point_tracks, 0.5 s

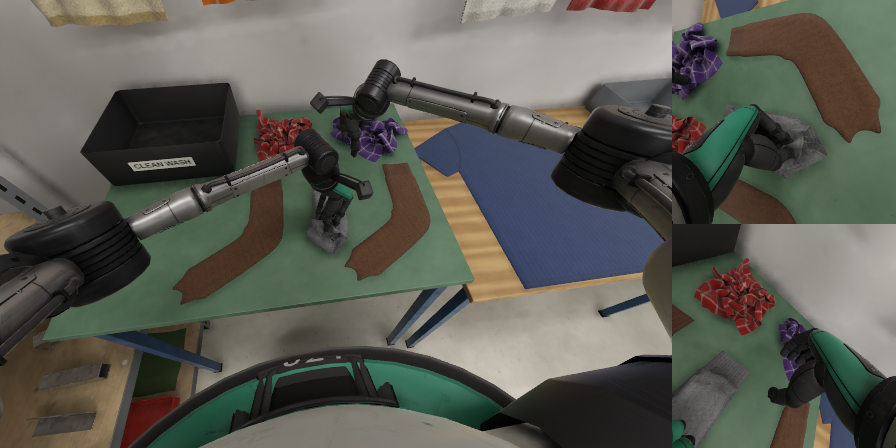R 35 -204 670, 1 56 83, -23 -80 55, 55, tips 15 12 124, 21 82 125, 4 82 125, -13 82 121, -27 84 110. L -14 2 637, -27 78 56, -58 33 -74, 0, tips 16 -36 125, 22 -52 126, 3 -47 124, -13 -47 122, -28 -49 109. Base. Head -9 54. Camera 1424, 0 -57 -82
0: (351.3, 95.5, 0.571)
1: (353.1, 151.3, 0.650)
2: (345.3, 132.0, 0.691)
3: (0.015, 0.012, 0.124)
4: (0.021, 0.082, 0.125)
5: (0.004, 0.082, 0.125)
6: (-0.013, 0.082, 0.121)
7: (-0.027, 0.084, 0.110)
10: (343.6, 179.9, 0.569)
11: (326.4, 225.3, 0.629)
12: (331.4, 222.5, 0.644)
13: (0.016, -0.036, 0.125)
14: (0.022, -0.052, 0.126)
15: (0.003, -0.047, 0.124)
16: (-0.013, -0.047, 0.122)
17: (-0.028, -0.049, 0.109)
base: (0.000, 0.000, 0.000)
head: (-0.150, 0.950)

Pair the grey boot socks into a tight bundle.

0: (351.2, 95.5, 0.571)
1: (353.1, 151.3, 0.650)
2: (345.3, 132.0, 0.691)
3: (0.015, 0.011, 0.124)
10: (344.2, 179.7, 0.568)
11: (320.8, 228.3, 0.612)
12: (336.8, 219.1, 0.660)
13: (0.015, -0.017, 0.124)
14: (0.021, -0.075, 0.125)
15: (0.005, -0.076, 0.125)
16: (-0.013, -0.074, 0.122)
17: (-0.028, -0.076, 0.110)
